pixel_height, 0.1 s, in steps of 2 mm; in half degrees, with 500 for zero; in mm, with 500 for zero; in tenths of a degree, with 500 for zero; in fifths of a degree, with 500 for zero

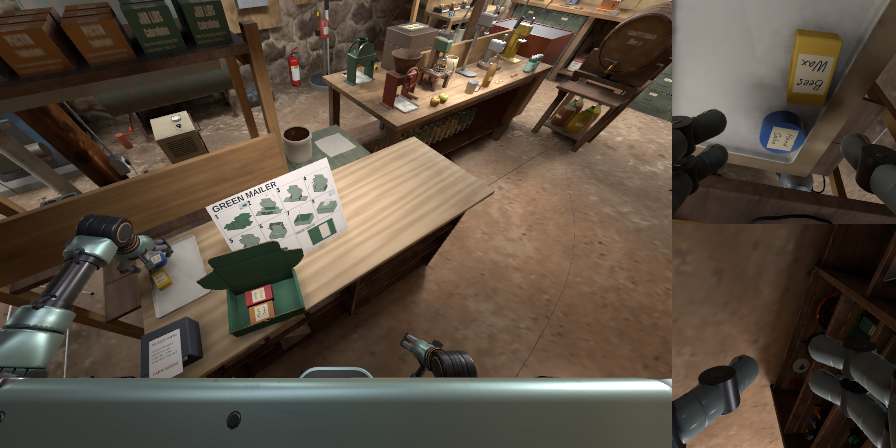R 248 804 110, -3 96 29, -77 -21 60, 30, tips 0 -24 146, 12 23 147, -12 23 147. L -587 641 335, -27 95 17, -65 -5 -76, 68, tips 0 43 146, 12 -42 147, -12 -42 147. Base. Head 0 53. Camera 1619, 0 80 60, 100 0 0

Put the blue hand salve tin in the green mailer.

R413348407500500500500t500500500i500499500m500499500 L146256476504491499501t500501500i500500500m500500500 B500500500
